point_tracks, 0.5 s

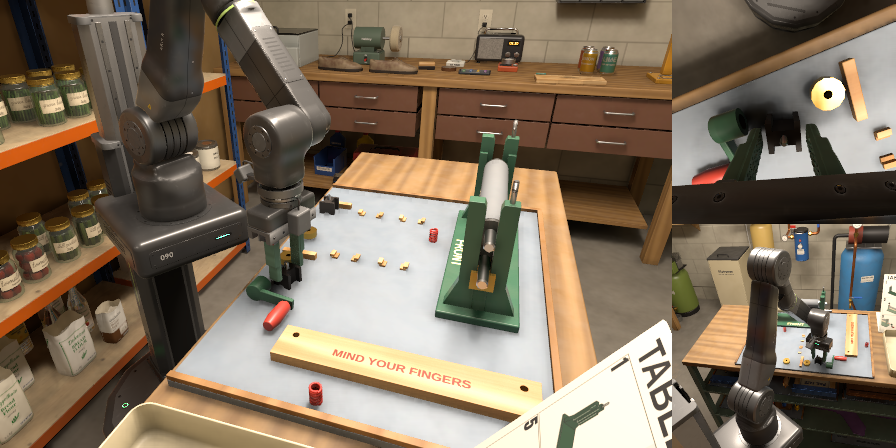R -83 70 771, 1 88 47, 58 -39 71, 44. Base. Camera 468, -1 -88 -47
0: (280.5, 199.7, 0.714)
1: (272.6, 273.7, 0.748)
2: (297.7, 256.3, 0.793)
base: (0.000, 0.000, 0.000)

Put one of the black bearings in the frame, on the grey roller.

0: (280.5, 199.7, 0.714)
1: (276.1, 271.4, 0.754)
2: (294.7, 258.4, 0.787)
